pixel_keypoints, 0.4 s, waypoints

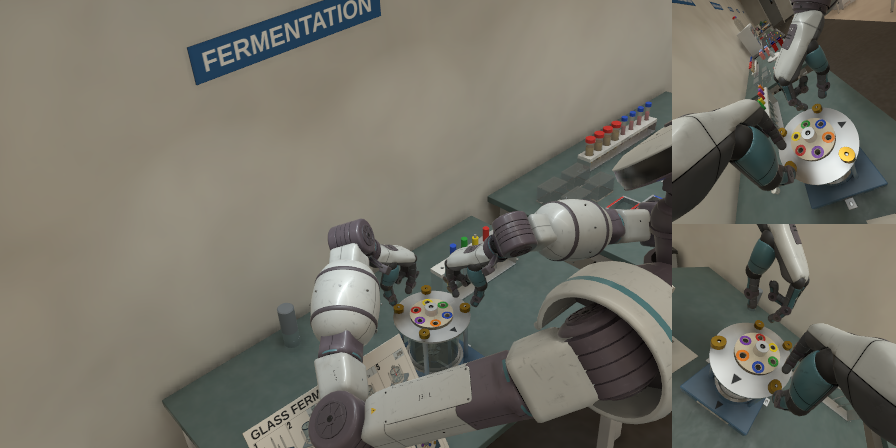R 319 176 1733, 10 82 56, -72 -33 61, 19, tips 21 31 153, 22 86 154, 9 55 93. L 159 170 1731, 12 82 56, -72 46 -52, 18, tips 21 -31 153, 23 -85 155, 9 -54 92. Base. Camera 1378, -12 -82 -55

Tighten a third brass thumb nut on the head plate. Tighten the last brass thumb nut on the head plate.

R625543500631604502620598498t500500500i500500500m500500500 L564539484564603484569592485t500500500i499500500m500500500 B500500500
